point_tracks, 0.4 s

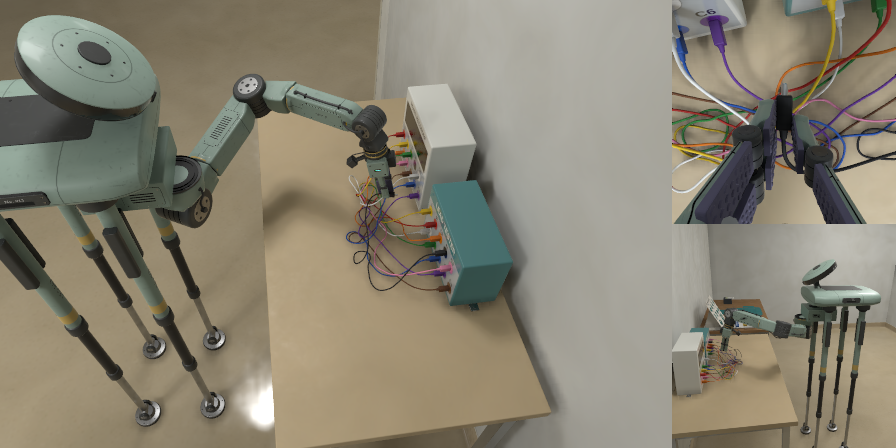R 142 -97 1421, 24 64 73, -8 76 -64, 12. Base. Camera 1175, 0 -64 -77
0: (377.0, 158.8, 1.334)
1: (384.3, 185.4, 1.432)
2: (384.2, 193.3, 1.411)
base: (0.000, 0.000, 0.000)

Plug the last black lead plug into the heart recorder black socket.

0: (382.0, 136.0, 1.404)
1: (387.6, 162.7, 1.502)
2: (389.0, 167.2, 1.490)
